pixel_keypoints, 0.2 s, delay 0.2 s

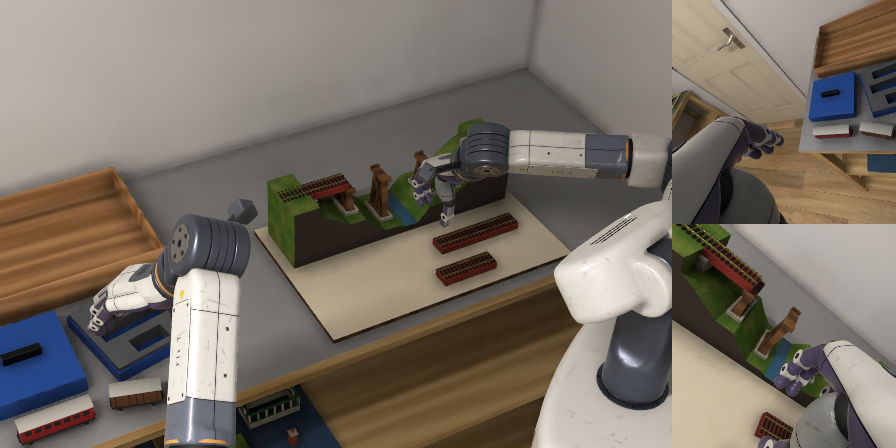R 173 -26 1966, -3 76 65, -46 -58 66, 48, tips 15 15 124, 24 78 125, 7 78 125, -10 40 66, -22 39 59. L -228 135 1393, -2 77 64, 88 32 -34, 96, tips 15 12 123, 21 -106 124, 4 -106 125, -13 -107 122, -28 -104 102. Base. Camera 1373, 3 -77 -64

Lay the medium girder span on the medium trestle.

R637449512641546511619510512t500500500i500501500m500500500r500500500l500500500 L309553500 B500500500
